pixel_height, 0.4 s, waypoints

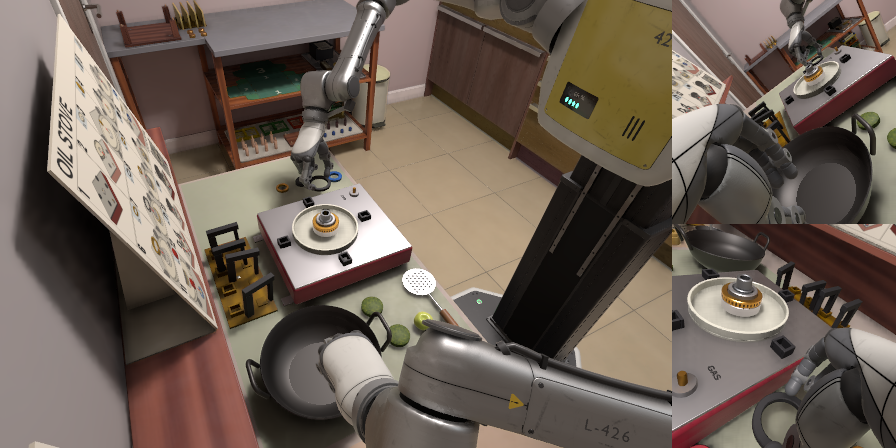R -33 634 813, 25 96 -15, -57 2 -82, 31, tips 14 18 125, 17 82 125, 7 48 68, -11 46 60. L 27 541 247, -8 98 18, 42 20 -88, 26, tips 15 -30 134, 25 -71 135, 7 -72 135, -11 -43 71. Base. Camera 699, 1 69 72, 100 -1 0

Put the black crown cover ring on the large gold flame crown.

R324193140500500500484t502523494i503480493m500500500r500499501 L350381158500500500501t500500500i500500500m500500500r500500500 B500500500
